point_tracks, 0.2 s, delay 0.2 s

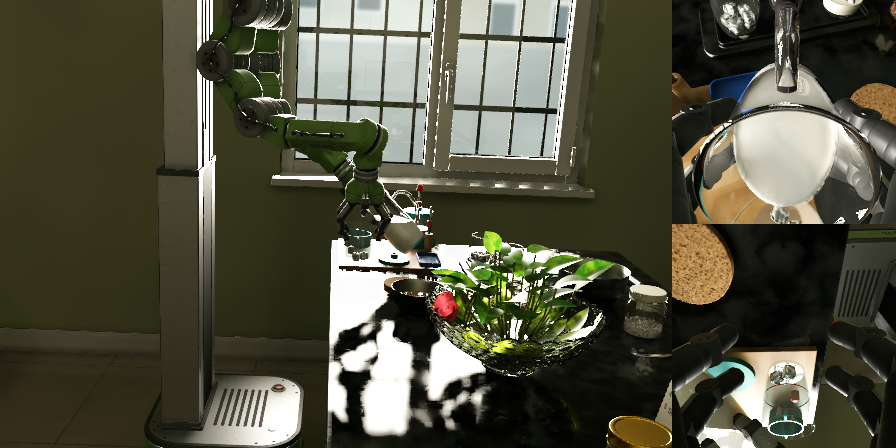R 65 20 1805, -4 87 50, -100 -4 -1, 63, tips 18 -39 146, 18 39 147, -18 39 146, -18 -39 147. L 136 -23 1943, 69 73 -3, -28 22 -93, 65, tips 20 42 146, 18 -39 146, -18 -40 146, -18 43 146. Base. Camera 1354, 4 -97 -24
0: (364.1, 188.1, 1.746)
1: (377.9, 231.9, 1.806)
2: (344.5, 230.6, 1.805)
3: (0.018, -0.039, 0.146)
4: (0.018, 0.039, 0.147)
5: (-0.018, 0.039, 0.146)
6: (-0.018, -0.039, 0.147)
10: (355.2, 181.7, 1.947)
11: (382.8, 217.8, 1.904)
12: (389.5, 211.0, 1.983)
13: (0.020, 0.042, 0.146)
14: (0.018, -0.039, 0.146)
15: (-0.018, -0.040, 0.146)
16: (-0.018, 0.043, 0.146)
base: (0.000, 0.000, 0.000)

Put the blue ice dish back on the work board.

0: (363.9, 187.9, 1.746)
1: (377.8, 231.8, 1.806)
2: (344.3, 230.5, 1.805)
3: (0.018, -0.040, 0.146)
4: (0.018, 0.040, 0.147)
10: (349.7, 185.9, 1.956)
11: (382.5, 215.8, 1.913)
12: (388.1, 210.2, 1.978)
13: (0.019, 0.010, 0.138)
14: (0.018, 0.008, 0.129)
15: (-0.018, 0.007, 0.129)
16: (-0.018, -0.006, 0.130)
